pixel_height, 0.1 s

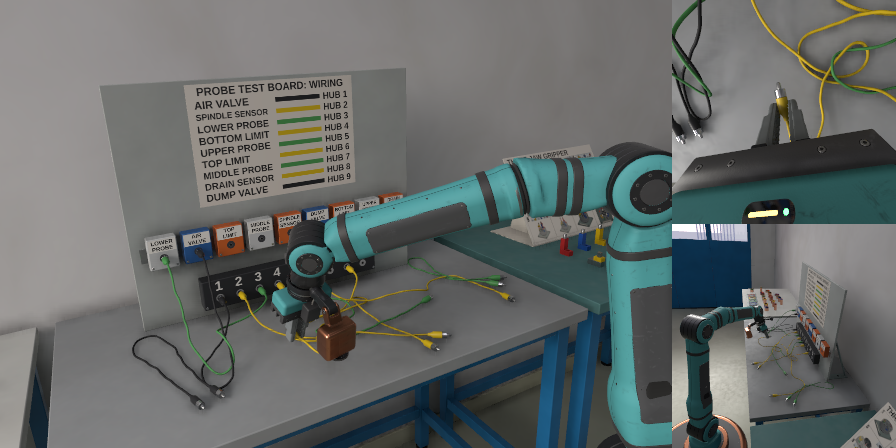R -110 519 916, -22 93 30, 80 0 59, 13. Base. Camera 582, -2 30 95, 100 5 0

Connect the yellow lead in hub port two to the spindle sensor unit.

R297300111501505500487 B500500500
